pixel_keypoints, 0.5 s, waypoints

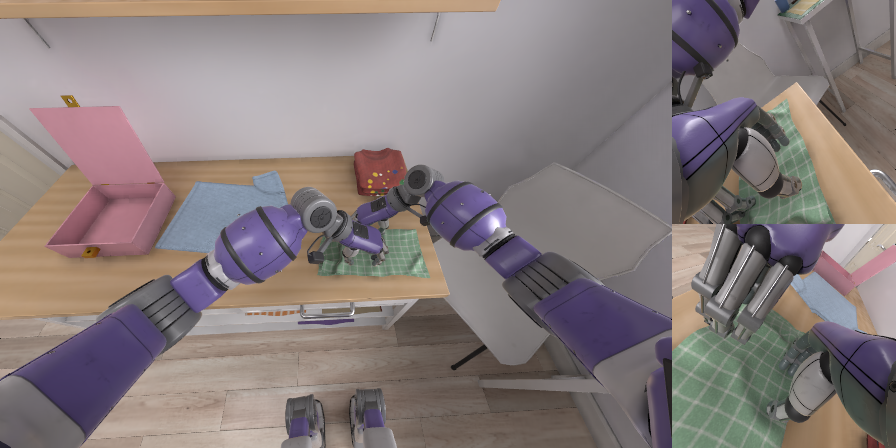R 91 31 652, -2 57 82, -100 2 -4, 44, tips 15 17 124, 21 76 125, 4 76 125, -12 77 122. L 68 92 562, 2 57 82, -100 4 0, 44, tips 15 -17 124, 21 -76 125, 4 -76 125, -12 -77 121. Base. Head -5 55. Camera 1308, 0 -57 -82

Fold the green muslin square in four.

R537477502542514503518515502t498499500i500500500m500500500r500500500 L541522542525558535546557535t500500500i500500500m500500500r500500500 B499500500 E497500
